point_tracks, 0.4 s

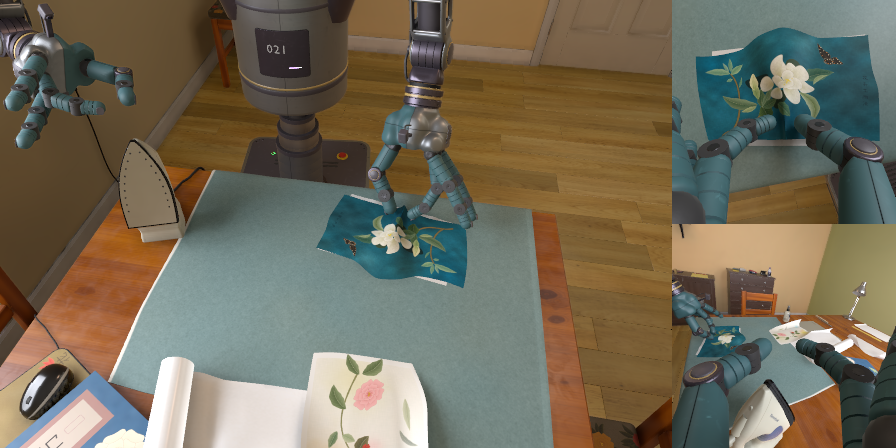R -435 -236 942, 79 49 -37, -59 44 -68, 36, tips 0 -34 231, 37 161 210, 0 31 234, -37 161 210. L 159 -41 1156, -13 95 30, -91 -23 35, 27, tips 0 31 231, 37 -153 216, 0 -25 234, -37 -153 216. Camera 859, 0 -69 -73
0: (71.2, 75.9, 0.986)
1: (121.0, 96.0, 0.961)
2: (94.4, 103.9, 0.922)
3: (0.000, -0.034, 0.231)
4: (0.037, 0.161, 0.210)
5: (0.000, 0.031, 0.234)
6: (-0.037, 0.161, 0.210)
10: (411.5, 155.3, 1.121)
11: (392.9, 203.5, 1.165)
12: (412.2, 207.9, 1.148)
13: (0.000, 0.031, 0.231)
14: (0.037, -0.153, 0.216)
15: (0.000, -0.025, 0.234)
16: (-0.037, -0.153, 0.216)

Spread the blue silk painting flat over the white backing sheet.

0: (71.2, 75.8, 0.986)
1: (121.2, 95.9, 0.961)
2: (94.3, 103.8, 0.922)
3: (0.000, -0.034, 0.232)
4: (0.037, 0.166, 0.205)
6: (-0.037, 0.166, 0.205)
10: (411.5, 155.1, 1.120)
11: (389.5, 202.5, 1.167)
12: (415.7, 208.6, 1.144)
13: (0.000, 0.038, 0.232)
14: (0.037, -0.164, 0.207)
15: (0.000, -0.035, 0.234)
16: (-0.037, -0.164, 0.206)
